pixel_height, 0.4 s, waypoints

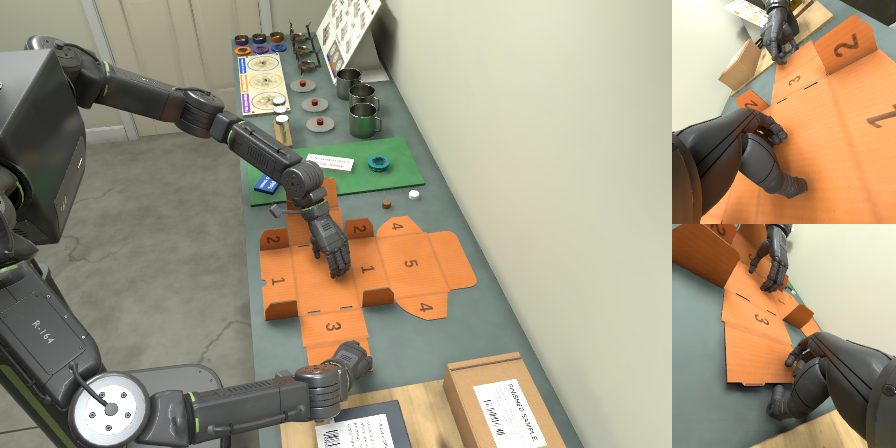R 9 888 525, 10 98 18, 44 -21 87, 17, tips 13 18 90, 14 60 92, 5 36 63, -8 34 56, -18 33 50. L -35 875 785, 1 100 -1, -57 1 82, 56, tips 12 -2 104, 17 -72 105, 4 -71 105, -10 -74 102, -23 -74 92. Base. Camera 889, -1 69 72, 100 2 0

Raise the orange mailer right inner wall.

R346357018500500500501t500500500i499501500m501500500r500500500l500500500 L325268001501500501498t500497501i500499500m500499501r500500500l500498499 B500500500
